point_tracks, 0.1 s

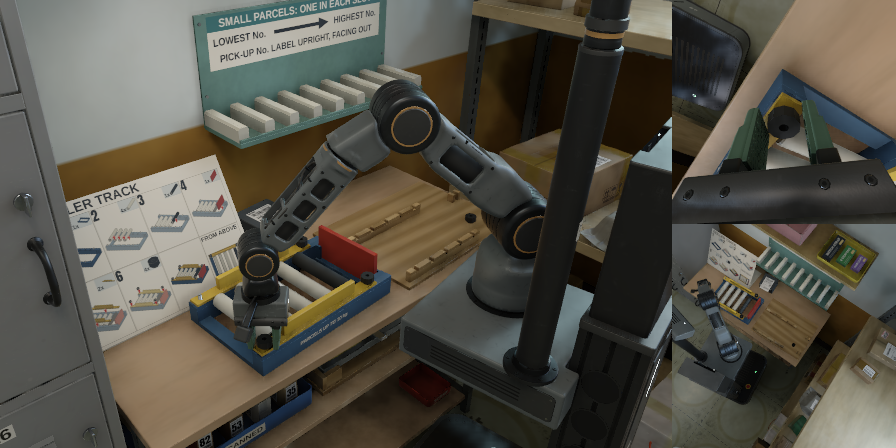R -135 214 1158, 0 86 51, -100 -1 1, 36. Base. Camera 852, 1 -86 -51
0: (259.4, 285.4, 1.097)
1: (278.1, 337.4, 1.157)
2: (248.4, 337.1, 1.158)
base: (0.000, 0.000, 0.000)

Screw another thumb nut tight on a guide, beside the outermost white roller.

0: (259.4, 285.5, 1.097)
1: (276.2, 336.6, 1.160)
2: (250.1, 338.1, 1.156)
